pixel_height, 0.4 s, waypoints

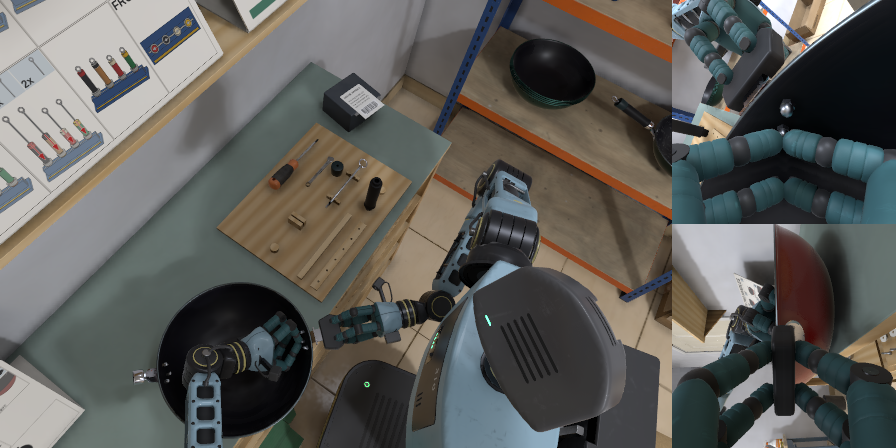R 92 1001 271, -97 6 -25, 5 100 2, 9, tips 19 -13 131, 19 12 131, -19 12 130, -19 -12 130. L 10 1032 263, 80 45 40, -8 74 -67, 0, tips 19 7 109, 19 -8 110, -19 -7 109, -19 7 109. Base. Camera 1090, 8 88 46, 100 -9 0

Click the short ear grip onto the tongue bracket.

R335330089501500501491t500528485i500454457m500455458r500543464 L298336057499500500500t500494496i500510493m500508494r500492494 B500500500
